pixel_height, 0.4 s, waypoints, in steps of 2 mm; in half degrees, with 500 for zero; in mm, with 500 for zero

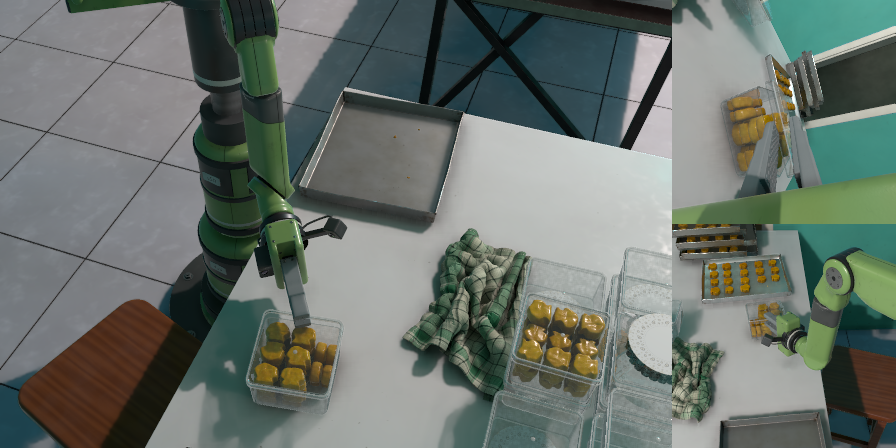R -48 882 635, 23 17 -96, -4 -98 -19, 16. Camera 1626, 0 73 68, 100 0 0

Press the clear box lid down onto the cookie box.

R303319373500500500500
